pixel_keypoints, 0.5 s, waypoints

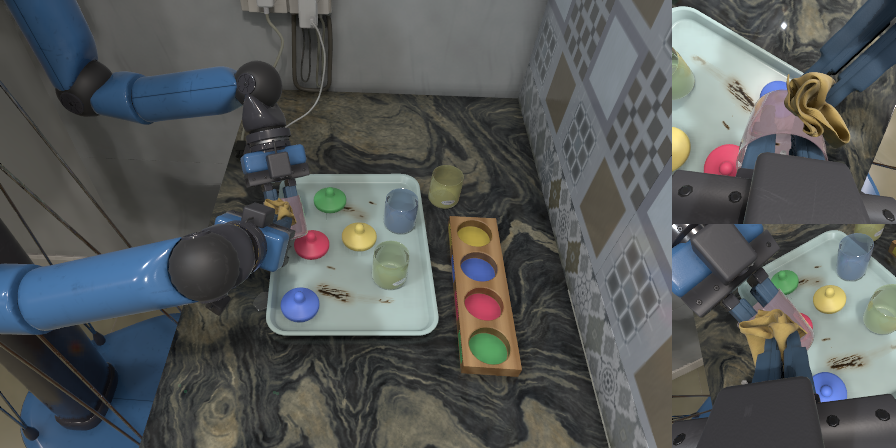R -84 2 777, 26 -20 94, 93 30 -20, 7. L -77 5 823, 20 98 9, -94 21 -27, 18. Base. Camera 752, -1 -66 -75

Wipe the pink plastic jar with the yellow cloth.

R411544502436509502455519501 L435391498435509496465499500 B500500500
